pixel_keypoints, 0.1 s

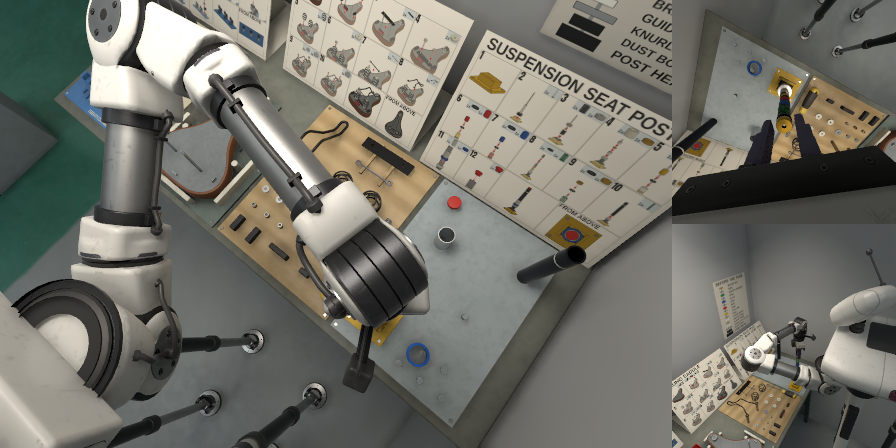R 54 106 500, 10 30 95, -99 4 10, 29. Base. Camera 790, -9 -31 -95

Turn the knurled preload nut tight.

R538597499555606504521622494
